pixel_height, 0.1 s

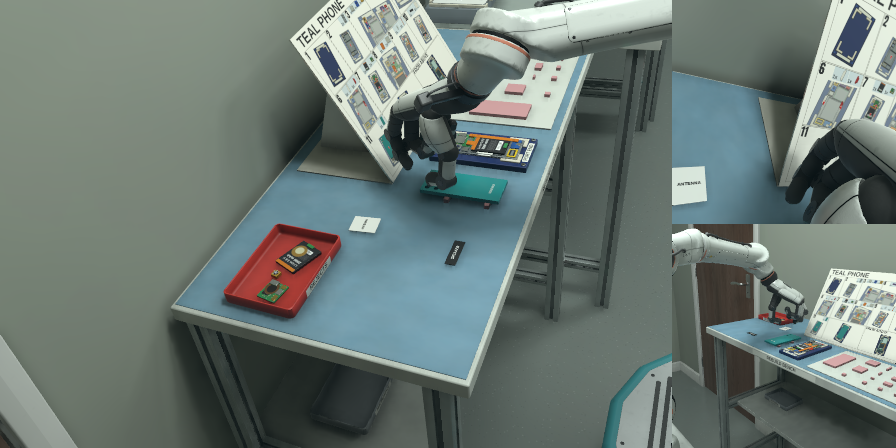R 40 663 917, -9 99 -8, -54 1 84, 26, tips 24 34 155, 24 99 156, 9 62 105, -14 57 94, -30 55 85. Base. Camera 710, -9 63 77, 99 15 0

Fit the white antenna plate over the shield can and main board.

R407186047499482501501t500500500i500500500m500500499r500500499l501500499 B500500500
